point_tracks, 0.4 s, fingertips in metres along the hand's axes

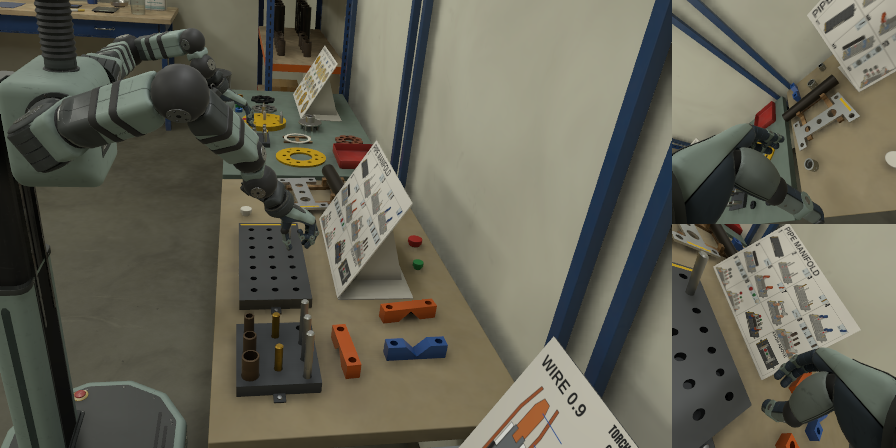R -87 45 1292, -7 88 47, 87 -18 46, 27, tips 12 20 104, 20 59 105, 5 59 106, -8 34 55. L -300 -299 1719, -8 88 46, -83 20 -52, 81, tips 13 10 103, 18 -89 104, 3 -89 105, -11 -90 102. Base. Camera 808, 8 -88 -46
0: (298.5, 195.2, 1.235)
1: (287.2, 244.9, 1.281)
2: (305.8, 240.9, 1.303)
3 thumb: (0.012, 0.020, 0.104)
4 index: (0.020, 0.059, 0.105)
5 middle: (0.005, 0.059, 0.106)
6 ring: (-0.008, 0.034, 0.055)
10: (235.7, 84.3, 1.664)
11: (220.0, 125.7, 1.692)
12: (250.7, 122.2, 1.745)
13 thumb: (0.013, 0.010, 0.103)
14 index: (0.018, -0.089, 0.104)
15 middle: (0.003, -0.089, 0.105)
16 ring: (-0.011, -0.090, 0.102)
base: (0.000, 0.000, 0.000)

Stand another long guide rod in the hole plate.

0: (302.3, 218.8, 1.147)
1: (289.7, 271.0, 1.193)
2: (310.0, 267.1, 1.212)
3 thumb: (0.013, 0.020, 0.104)
5 middle: (0.005, 0.059, 0.105)
10: (235.7, 84.3, 1.663)
11: (220.0, 125.7, 1.692)
12: (250.7, 122.2, 1.744)
